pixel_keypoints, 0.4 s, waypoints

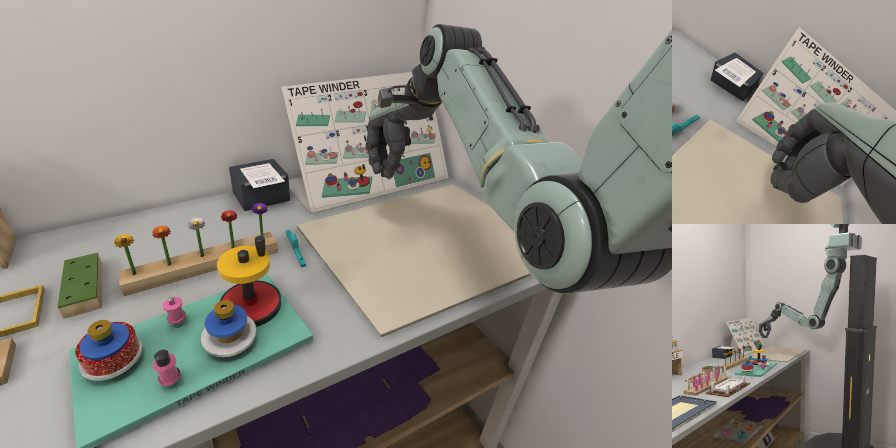R 100 -112 775, 0 84 54, -38 -50 77, 8, tips 20 44 148, 31 71 149, 8 71 149, -14 51 68. Base. Camera 483, 0 -84 -54

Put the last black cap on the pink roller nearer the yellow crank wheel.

R478341420482439431477433423t500505498i499498499m500496498r500500500 B500500500
